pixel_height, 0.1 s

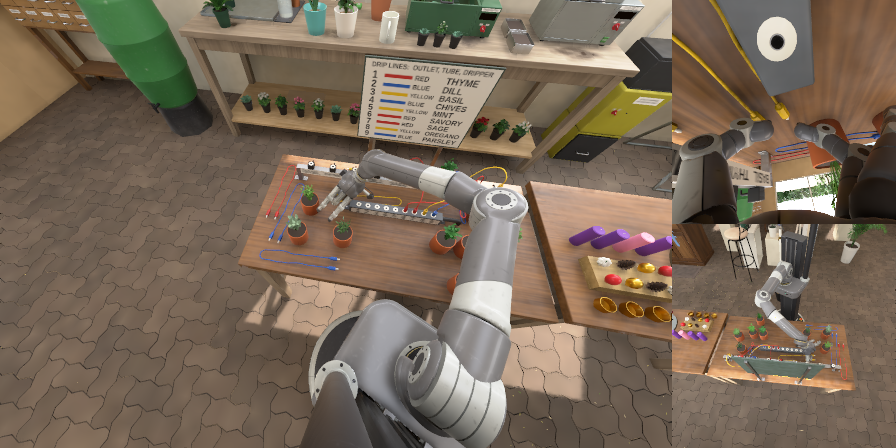R 6 820 597, -48 87 10, -47 -15 -87, 25, tips 0 -25 158, 30 125 157, 0 23 160, -30 123 159. Base. Head 35 61. Camera 857, 0 87 49, 100 0 0

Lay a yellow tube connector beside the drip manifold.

R336198024t500500500i500500500m500500500r500502498 B500500500
